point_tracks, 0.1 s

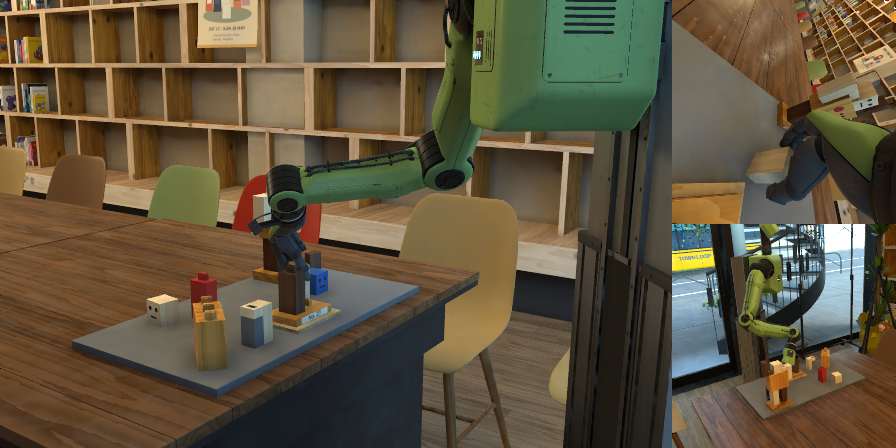R -76 91 1444, 37 85 37, -44 -19 88, 58, tips 15 10 125, 23 83 126, 7 83 125, -10 40 66. Base. Camera 470, 0 -98 -21
0: (272.7, 217.0, 1.400)
1: (304.7, 273.4, 1.409)
2: (289.2, 264.0, 1.478)
3: (0.015, 0.010, 0.125)
4: (0.023, 0.083, 0.126)
5: (0.007, 0.083, 0.125)
6: (-0.010, 0.040, 0.066)
base: (0.000, 0.000, 0.000)

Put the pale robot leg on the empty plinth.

0: (272.7, 217.0, 1.399)
1: (303.7, 272.8, 1.414)
2: (290.1, 264.4, 1.474)
3: (0.015, 0.015, 0.125)
4: (0.023, 0.079, 0.126)
5: (0.007, 0.079, 0.125)
